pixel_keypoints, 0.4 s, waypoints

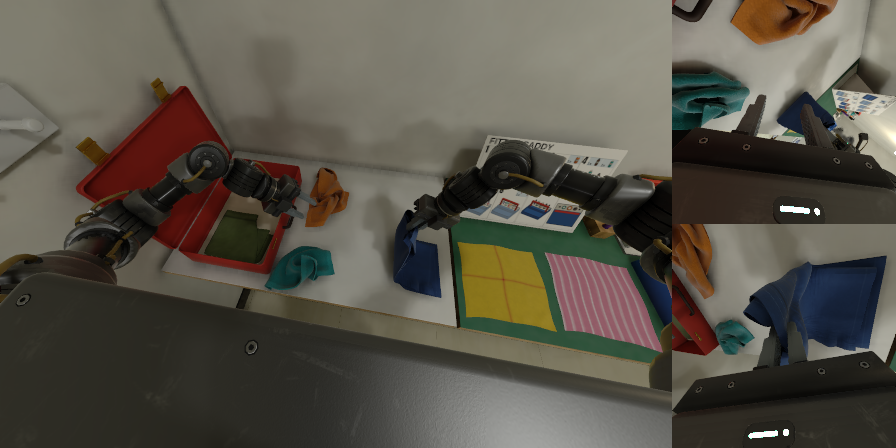R 232 10 680, -36 44 82, 91 33 23, 11. L -92 -48 696, 64 31 71, 68 -66 -32, 49. Base. Head 10 58. Camera 1545, 0 -53 -85

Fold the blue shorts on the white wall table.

R609477507575504506581507504 L437452500 B500500500
